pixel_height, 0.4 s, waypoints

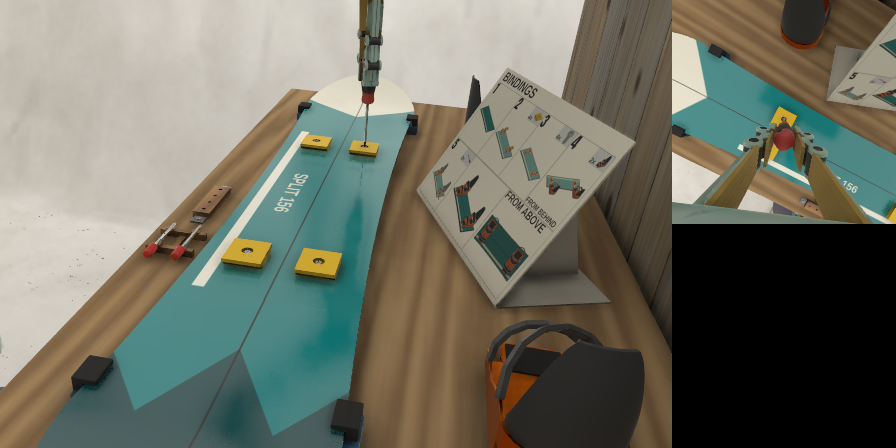R 89 303 1303, 5 100 1, 18 0 -98, 32. Base. Camera 483, 3 46 89, 100 -7 0

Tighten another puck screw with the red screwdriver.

R368071179501573500492 B500500500
